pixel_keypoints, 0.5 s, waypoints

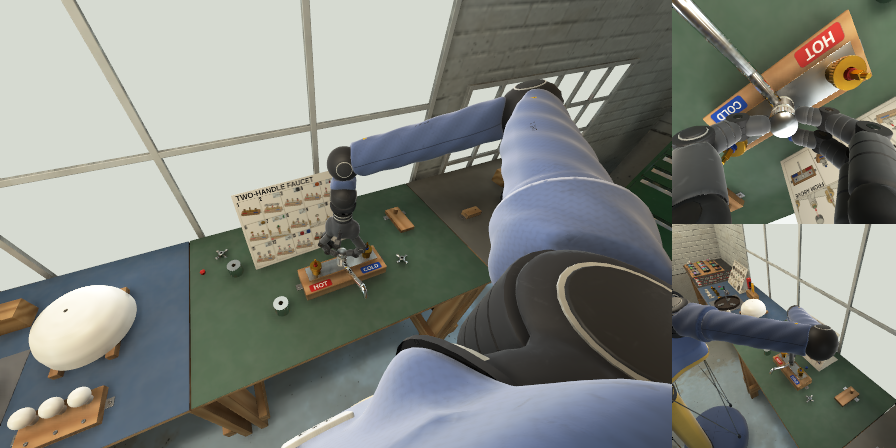R 21 104 915, 0 70 72, -96 -19 19, 26, tips 0 -27 158, 15 22 160, -15 21 160. Base. Camera 847, 0 -70 -71

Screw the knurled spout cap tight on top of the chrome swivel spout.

R505509500507547493504538506t500509496i500492496m500492496 B500500500
